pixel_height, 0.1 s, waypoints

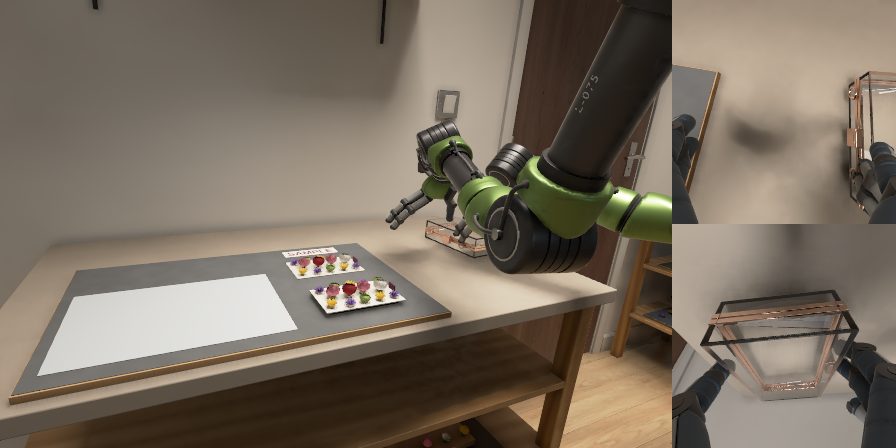R 381 288 970, -25 85 46, -88 0 -47, 104, tips 0 -61 146, 12 60 147, -12 60 147. L 220 254 927, -24 89 39, 88 3 47, 126, tips 0 92 134, 12 -89 136, -12 -89 137. Base. Camera 337, 1 28 96, 100 -4 0

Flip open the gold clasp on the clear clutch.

R477232049500500499485t500511502i500489501m500491501 L417226066498500503500t500498502i500500501m500501501 B500501500
